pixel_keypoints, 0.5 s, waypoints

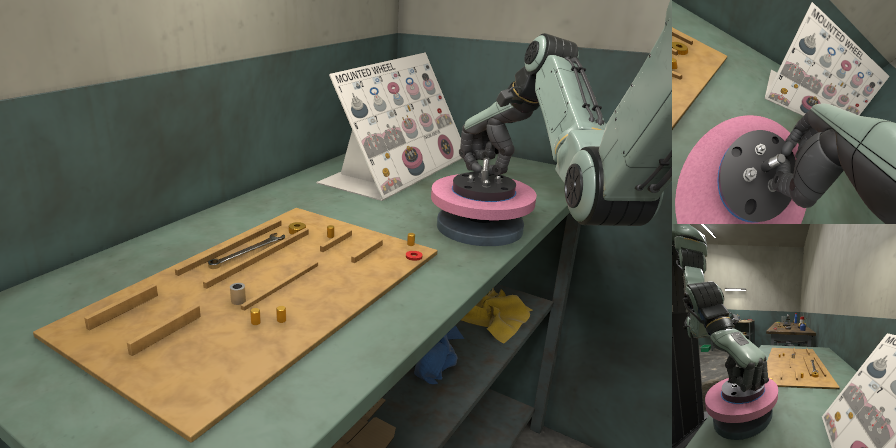R 295 -98 1177, 4 94 35, -54 -27 80, 0, tips 22 41 129, 25 67 131, 8 53 83, -14 49 74. Base. Camera 493, 0 -91 -41

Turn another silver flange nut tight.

R646337499650427501638425500t500497500i501502500m500500501r500500501 B500500500
